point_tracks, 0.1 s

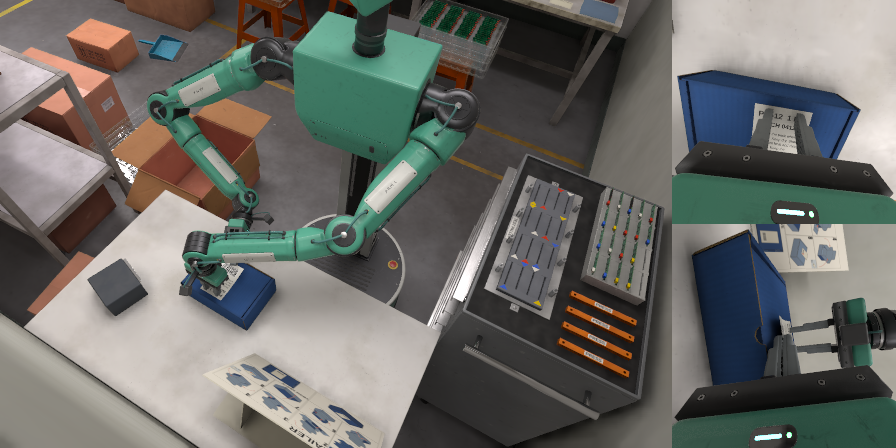R -309 116 1299, -8 91 -41, -3 -41 -91, 0. L -361 188 1246, -7 60 79, -87 -43 25, 29. Base. Camera 1249, 5 -56 -82
0: (239.9, 225.3, 1.348)
1: (234.0, 262.4, 1.308)
2: (232.4, 260.2, 1.290)
10: (204.0, 265.9, 1.151)
11: (204.4, 283.6, 1.252)
12: (217.9, 291.4, 1.240)
base: (0.000, 0.000, 0.000)

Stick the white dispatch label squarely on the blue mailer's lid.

0: (239.8, 225.2, 1.348)
1: (234.0, 262.3, 1.308)
2: (232.3, 260.1, 1.290)
10: (204.6, 266.4, 1.153)
11: (204.8, 283.9, 1.255)
12: (218.4, 291.8, 1.243)
